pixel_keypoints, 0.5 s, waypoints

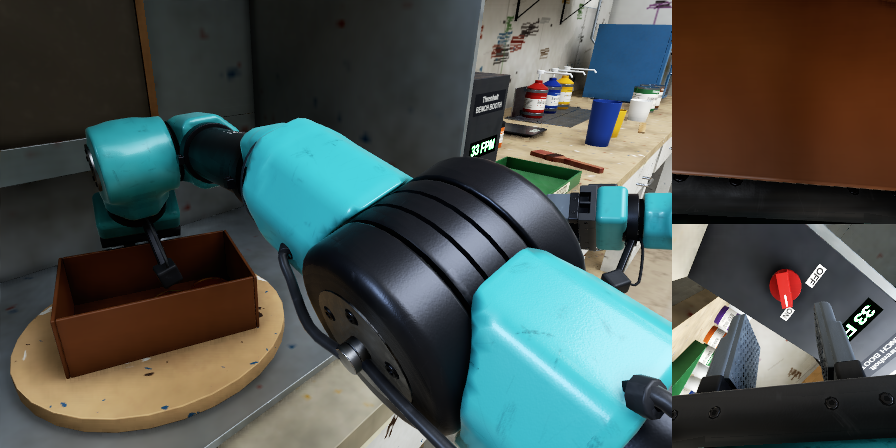R 298 -9 643, -85 -3 53, -46 -45 -77, 46. L -277 27 631, -29 51 81, -89 17 -43, 18. Camera 346, 2 -92 -40

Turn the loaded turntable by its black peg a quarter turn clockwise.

R802493500705504500700473500 L333453511354521536375522505
